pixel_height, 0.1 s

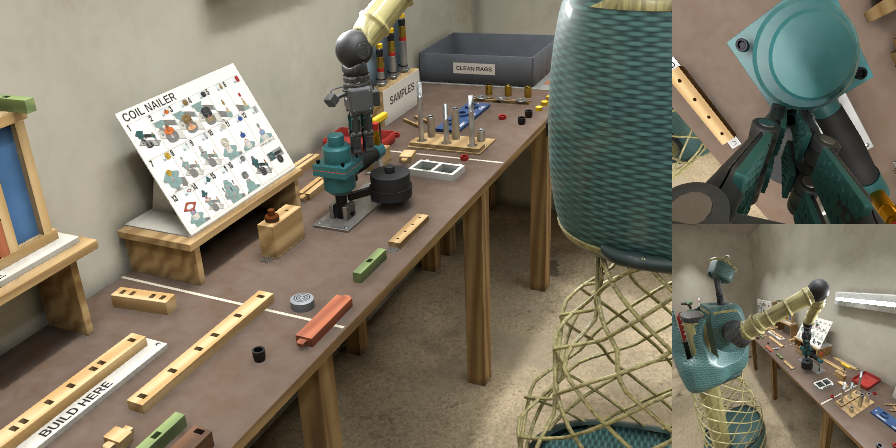R 2 660 1867, 0 100 -3, -20 3 98, 8. Base. Camera 845, -4 42 91, 100 9 0

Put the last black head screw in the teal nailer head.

R361148175500500500492 B500500500
